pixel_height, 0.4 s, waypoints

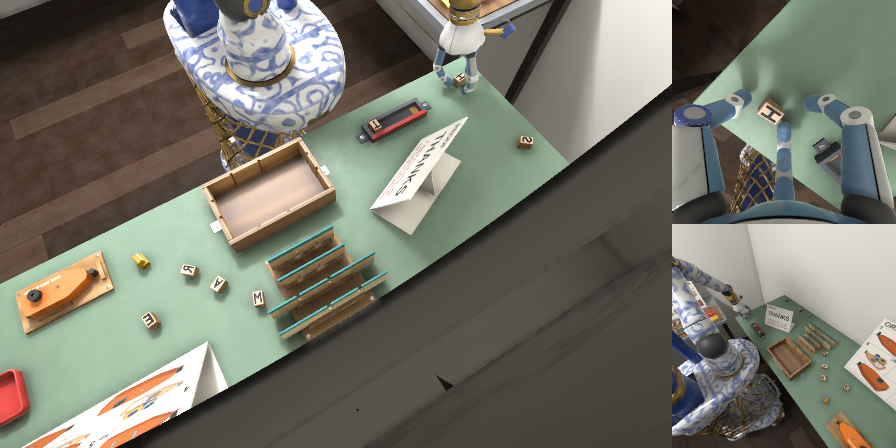R 260 709 674, 14 98 -16, -64 -3 -77, 51, tips 0 -49 147, 30 17 147, -15 9 146. Camera 736, -3 91 40, 100 3 0

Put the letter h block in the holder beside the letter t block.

R457079026500500500486t500515500i500500500m508495500
